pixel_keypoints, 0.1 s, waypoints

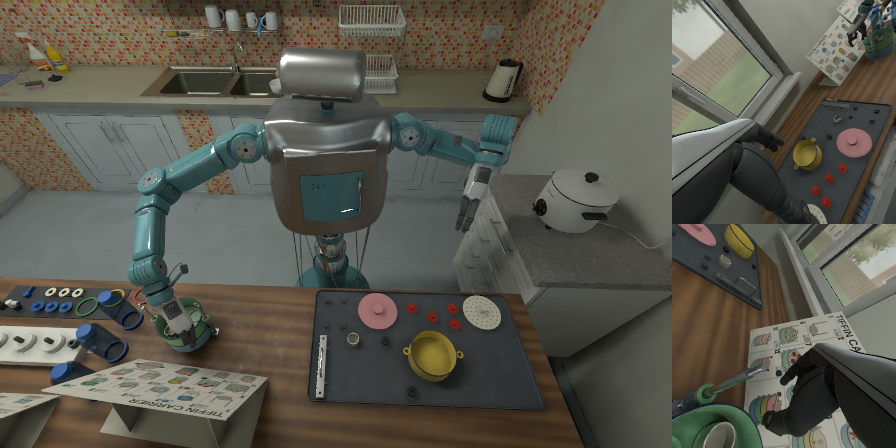R -420 318 849, -12 78 62, 71 50 -49, 27, tips 15 18 124, 15 76 125, 6 43 74. L 348 -33 822, 1 67 74, 37 -69 62, 96, tips 15 12 123, 21 -106 124, 4 -106 125. Base. Camera 991, 0 -67 -74

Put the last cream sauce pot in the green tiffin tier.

R364654471367678481378699475t500501500i500500500m500500499 L640430500627461500623503500 B500500500
